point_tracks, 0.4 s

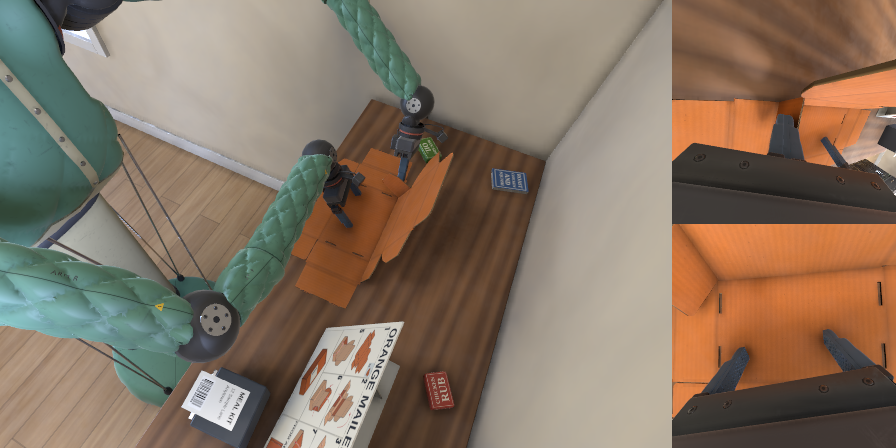R 48 -47 1121, 43 57 70, -24 82 -52, 104. L 188 -135 1122, -11 87 49, -37 42 -83, 0. Base. Camera 1801, 3 -53 -85
0: (333.6, 179.3, 1.038)
1: (356.3, 189.8, 1.154)
2: (346.8, 224.3, 1.089)
10: (409.1, 135.0, 1.063)
11: (399.7, 177.0, 1.113)
12: (401.3, 174.8, 1.130)
base: (0.000, 0.000, 0.000)

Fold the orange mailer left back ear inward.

0: (333.8, 180.9, 1.042)
1: (356.1, 191.2, 1.158)
2: (346.7, 225.7, 1.093)
10: (404.4, 155.8, 1.061)
11: (390.8, 195.9, 1.112)
12: (392.4, 193.5, 1.128)
